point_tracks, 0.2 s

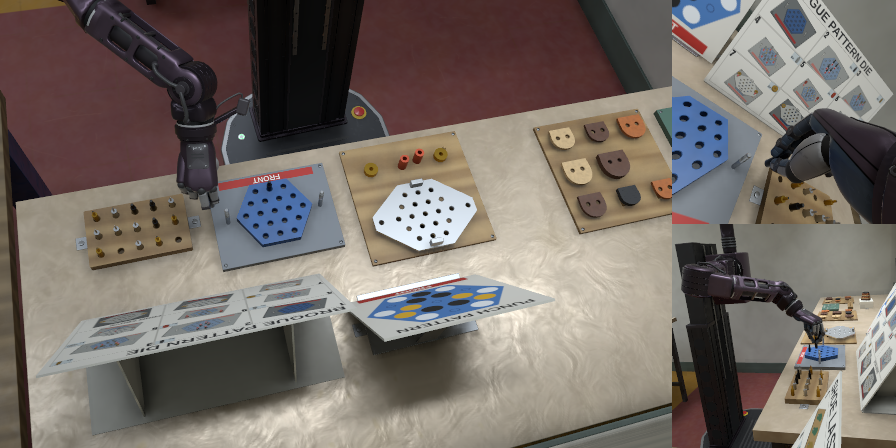R -216 -46 1104, -9 50 86, 10 87 -49, 1, tips 13 32 104, 20 44 105, 6 47 105, -8 35 47, -18 35 43. Base. Camera 1908, 9 -42 -90
0: (202.8, 154.8, 1.000)
1: (209.2, 190.8, 1.109)
2: (209.3, 201.2, 1.099)
3: (0.013, 0.032, 0.104)
4: (0.020, 0.044, 0.105)
5: (0.006, 0.047, 0.105)
6: (-0.008, 0.035, 0.047)
7: (-0.018, 0.035, 0.043)
base: (0.000, 0.000, 0.000)

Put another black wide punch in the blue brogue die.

0: (238.3, 144.9, 1.014)
1: (241.7, 181.3, 1.123)
2: (243.0, 190.9, 1.113)
3: (0.013, 0.042, 0.100)
4: (0.019, 0.040, 0.103)
5: (0.005, 0.040, 0.102)
7: (-0.018, 0.034, 0.044)
